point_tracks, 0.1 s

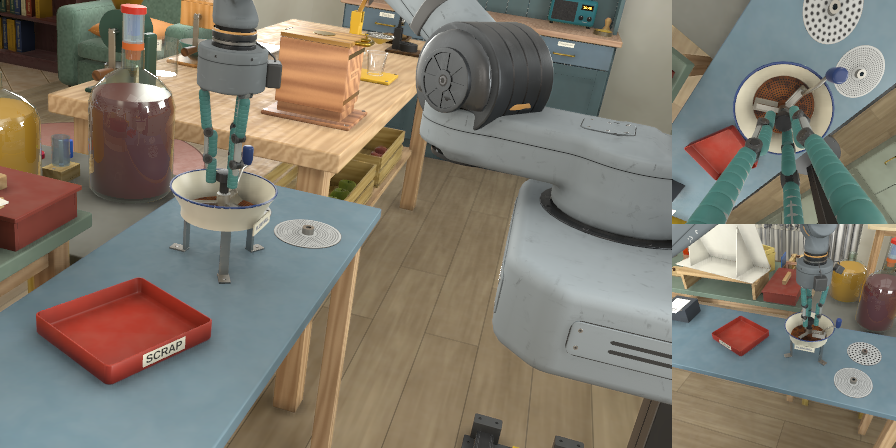R -171 -76 1159, -12 91 40, 35 -33 87, 27. Camera 550, 12 -91 -39
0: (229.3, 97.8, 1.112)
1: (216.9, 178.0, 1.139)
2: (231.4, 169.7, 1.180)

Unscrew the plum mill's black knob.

0: (229.3, 96.8, 1.111)
1: (223.6, 176.9, 1.142)
2: (225.0, 169.0, 1.175)
